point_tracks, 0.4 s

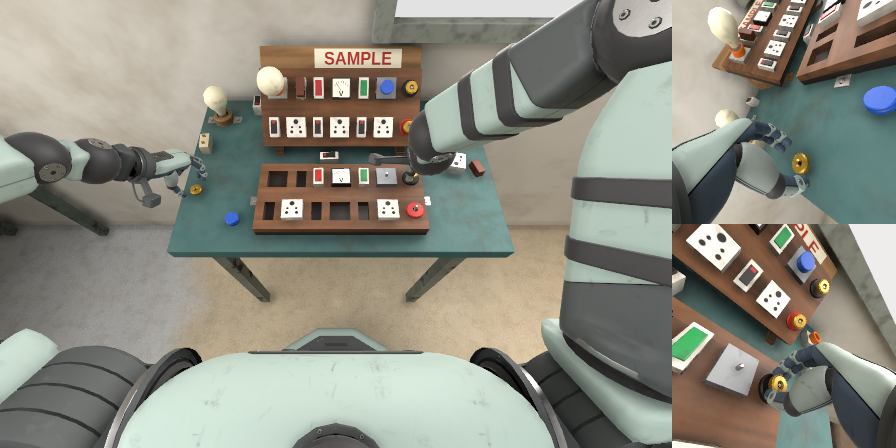R 166 -113 639, 0 46 89, 34 -84 43, 17, tips 13 24 104, 20 53 104, 5 55 105, -8 34 54. L -323 -89 646, 0 45 90, -50 77 -39, 42, tips 12 -12 104, 20 -67 105, 5 -67 105, -8 -34 55. Base. Head 0 63. Camera 571, 0 -45 -89
0: (424.8, 131.8, 0.532)
1: (407.9, 178.2, 0.631)
2: (411.7, 165.6, 0.647)
3: (0.013, 0.024, 0.104)
4: (0.020, 0.053, 0.104)
5: (0.005, 0.055, 0.105)
6: (-0.008, 0.034, 0.054)
10: (162.4, 146.7, 0.539)
11: (181.1, 193.4, 0.634)
12: (200.4, 173.4, 0.658)
13: (0.012, -0.012, 0.104)
14: (0.020, -0.067, 0.105)
15: (0.005, -0.067, 0.105)
16: (-0.008, -0.034, 0.055)
base: (0.000, 0.000, 0.000)
head: (-0.001, 1.100)

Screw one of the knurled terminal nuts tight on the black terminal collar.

0: (425.8, 131.2, 0.532)
1: (406.2, 173.0, 0.636)
2: (414.6, 169.5, 0.641)
3: (0.014, 0.040, 0.099)
4: (0.019, 0.047, 0.102)
5: (0.005, 0.044, 0.101)
6: (-0.008, 0.034, 0.051)
10: (162.5, 146.6, 0.538)
11: (181.3, 193.3, 0.634)
12: (200.6, 173.3, 0.658)
